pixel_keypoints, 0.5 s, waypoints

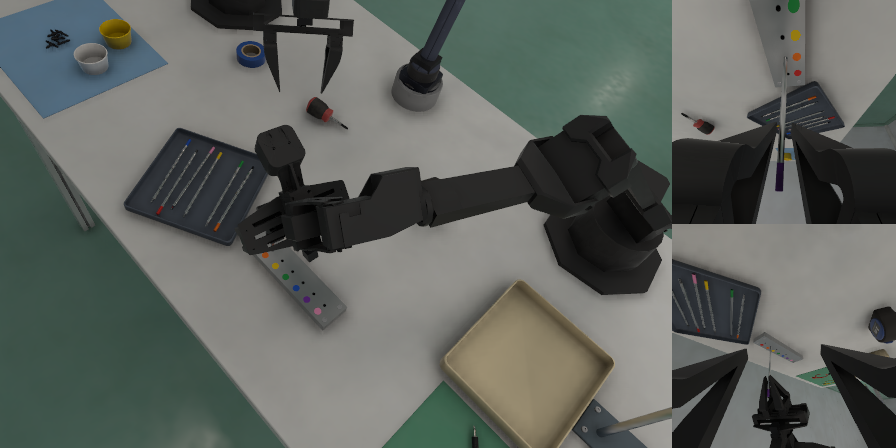R -56 -222 780, -6 92 38, 98 -1 18, 66. L -91 -15 700, -44 -8 89, -84 39 -38, 13. Camera 713, 14 -53 -84

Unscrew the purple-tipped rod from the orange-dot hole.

L468492489429485495448475491
